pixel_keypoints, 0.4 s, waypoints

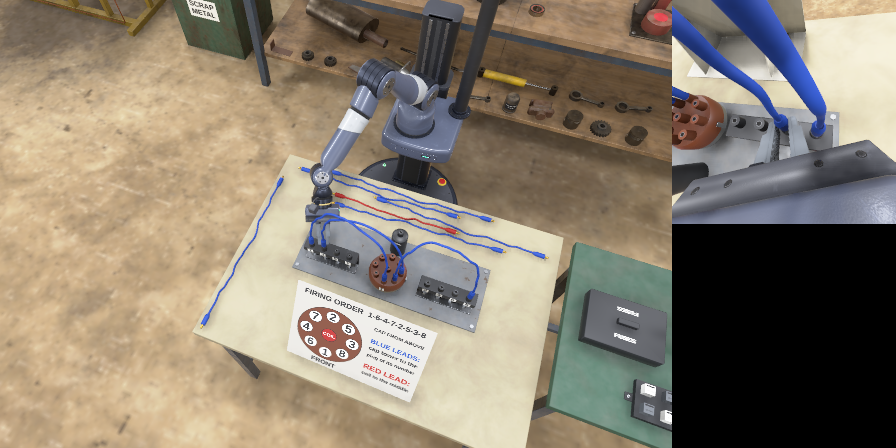R -41 55 1561, 2 94 33, -100 2 2, 15. Base. Camera 1529, -3 -49 -87

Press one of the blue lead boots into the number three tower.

R486474505490525506484525505 B500500500
